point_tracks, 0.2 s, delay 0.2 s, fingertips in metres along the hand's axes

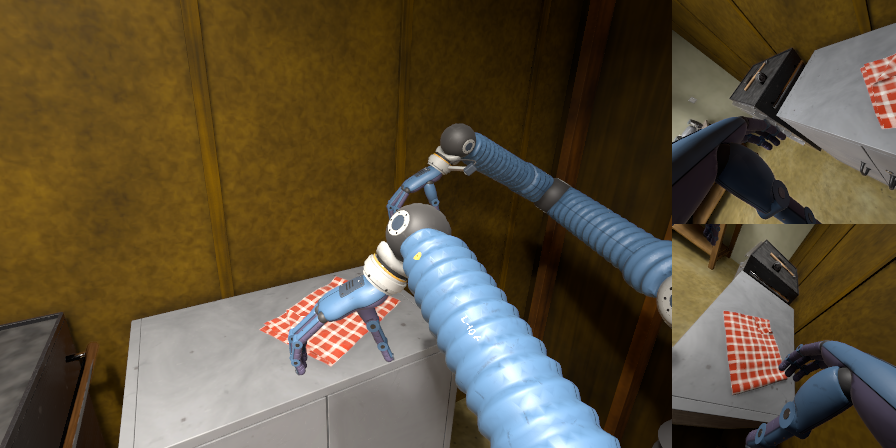R 221 -3 956, 3 94 33, -100 5 -4, 90, tips 15 -12 143, 23 93 142, 6 93 142, -10 94 137. L 16 212 564, 2 94 33, 100 -2 2, 116, tips 15 27 139, 23 -111 142, 6 -111 142, -10 -112 137. Camera 1455, -1 -94 -33
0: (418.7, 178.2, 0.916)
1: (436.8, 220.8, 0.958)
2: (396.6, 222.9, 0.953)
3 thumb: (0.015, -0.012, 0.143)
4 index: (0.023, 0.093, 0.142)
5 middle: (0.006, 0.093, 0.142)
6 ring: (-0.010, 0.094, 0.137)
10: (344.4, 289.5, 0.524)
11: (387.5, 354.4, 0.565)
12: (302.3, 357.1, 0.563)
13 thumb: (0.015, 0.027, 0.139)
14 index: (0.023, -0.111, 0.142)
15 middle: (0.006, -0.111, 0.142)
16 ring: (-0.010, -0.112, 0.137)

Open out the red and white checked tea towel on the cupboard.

0: (383.9, 194.9, 0.901)
1: (398.4, 237.7, 0.944)
2: (367.7, 239.5, 0.938)
3 thumb: (0.015, 0.000, 0.142)
4 index: (0.023, 0.076, 0.142)
5 middle: (0.006, 0.075, 0.142)
6 ring: (-0.010, 0.076, 0.137)
10: (344.3, 289.8, 0.524)
11: (387.3, 354.6, 0.565)
12: (302.1, 357.3, 0.563)
